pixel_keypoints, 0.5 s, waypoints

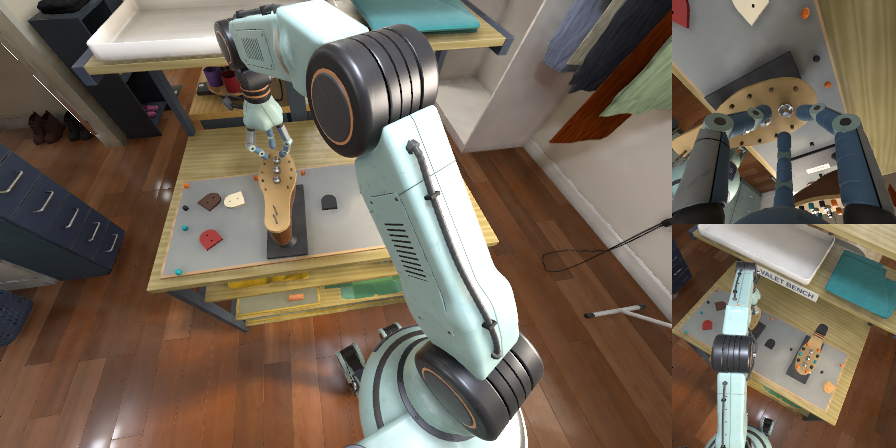R -171 -200 658, 0 53 85, 75 -56 35, 33, tips 0 -25 147, 21 12 147, -21 13 147. Base. Camera 661, 0 -54 -84

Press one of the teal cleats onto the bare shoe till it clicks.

R387357448395426453415408459t500497500i503502500m497502500 B500500500
